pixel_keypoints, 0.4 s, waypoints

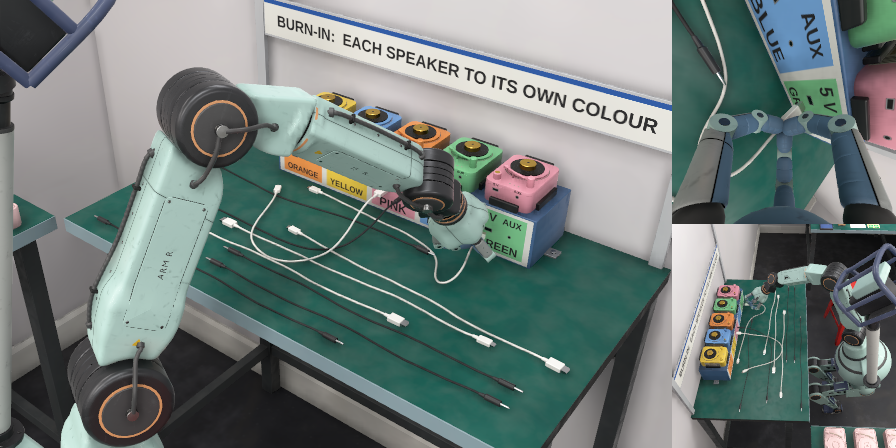R 233 32 1390, 41 37 84, 91 -26 -33, 0, tips 0 -9 133, 5 3 131, -8 5 133. Base. Camera 828, 1 -84 -54

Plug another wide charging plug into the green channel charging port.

R619480504635526502644523503t500504498i497498498m506496496 B500500500
